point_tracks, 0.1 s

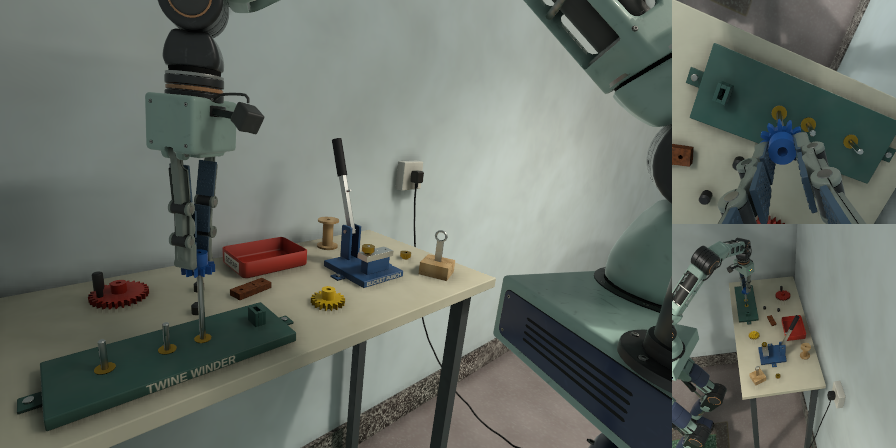R -179 30 488, -10 96 25, -24 22 -94, 21. Camera 316, 5 -96 -27
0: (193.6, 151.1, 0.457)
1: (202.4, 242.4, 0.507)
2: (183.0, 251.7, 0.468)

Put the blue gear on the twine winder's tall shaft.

0: (194.0, 157.1, 0.460)
1: (200.6, 248.5, 0.505)
2: (185.7, 255.9, 0.475)
